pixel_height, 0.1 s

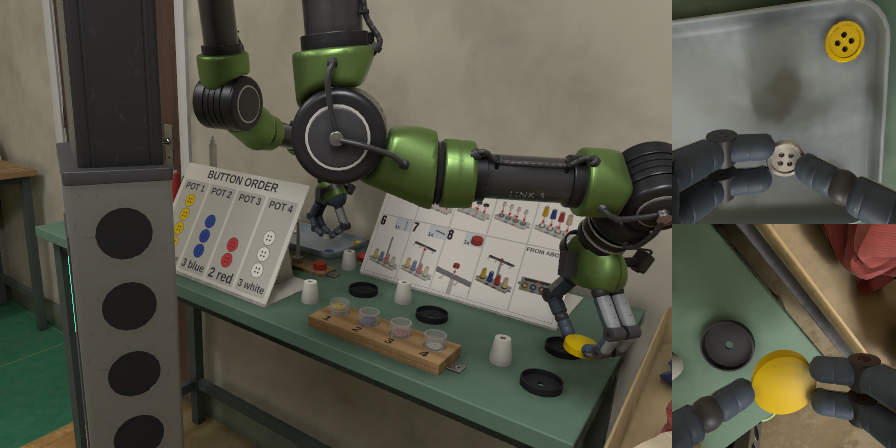R 331 336 639, 2 100 -4, 30 -4 -95, 33, tips 0 -26 129, 12 24 131, -12 24 130. L -7 401 1298, -3 100 4, 68 5 -73, 12, tips 0 15 128, 12 -14 130, -12 -14 130. Base. Camera 429, 1 27 96, 100 -3 0

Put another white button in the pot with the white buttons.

R580347093500500500485t500506497i500496498m500495497 L332233054500498500488t500495498i500503498m500503499 B500500500
